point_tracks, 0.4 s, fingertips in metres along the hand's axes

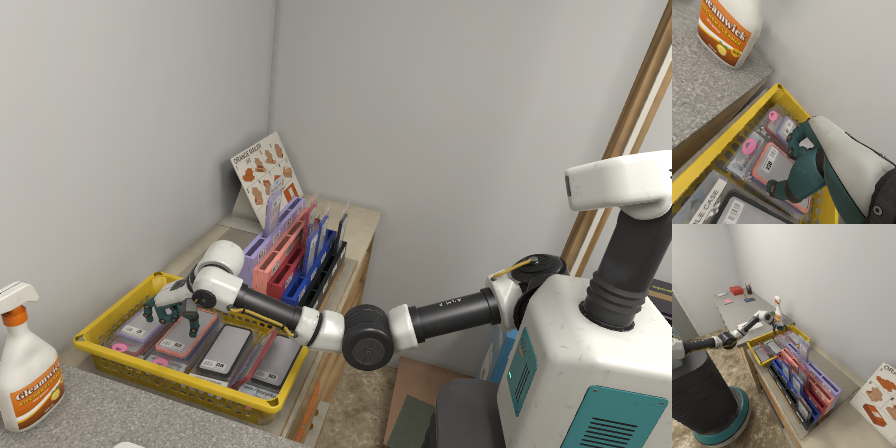R -343 225 970, -10 83 55, -97 -20 11, 54, tips 15 11 124, 21 42 63, 4 116 123, -10 38 59, -21 38 54. Base. Camera 1650, 13 -88 -45
0: (170.3, 285.4, 0.904)
1: (191.7, 331.2, 0.966)
2: (159.7, 323.7, 0.974)
3 thumb: (0.015, 0.011, 0.124)
4 index: (0.021, 0.042, 0.063)
5 middle: (0.004, 0.116, 0.123)
6 ring: (-0.010, 0.038, 0.059)
7 little: (-0.021, 0.038, 0.054)
base: (0.000, 0.000, 0.000)

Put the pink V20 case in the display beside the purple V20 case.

0: (160.8, 315.8, 0.888)
1: (185.8, 356.8, 0.957)
2: (152.9, 350.3, 0.963)
3 thumb: (0.015, 0.011, 0.125)
4 index: (0.021, 0.043, 0.063)
7 little: (-0.021, 0.037, 0.054)
